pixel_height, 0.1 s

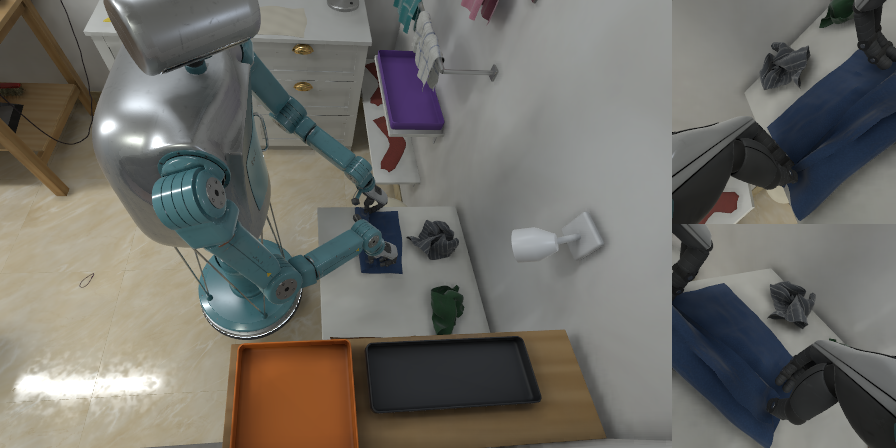R 217 1047 483, -16 99 -1, 99 16 6, 20, tips 15 29 124, 21 65 125, 4 64 125. L 202 1054 684, -18 98 -1, -98 -18 -6, 0, tips 13 -37 125, 17 -51 125, 5 -52 126. Base. Camera 1079, 7 86 51, 100 -8 0

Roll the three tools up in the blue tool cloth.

R376258043501500496501t500500500i500500500m500500501 L369210025t504473489i503516493m500509495 B500500500
